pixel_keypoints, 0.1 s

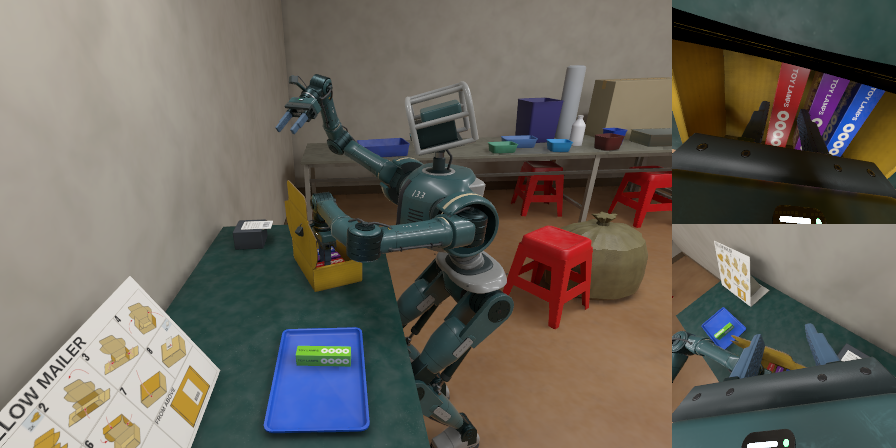R -157 -305 1258, -51 79 -35, -77 -23 60, 58. L -36 125 1311, 3 92 39, -34 -36 87, 40. Base. Camera 672, -4 -92 -39

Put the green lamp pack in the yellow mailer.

R470318500 L488484477485529481494542474 B500500500
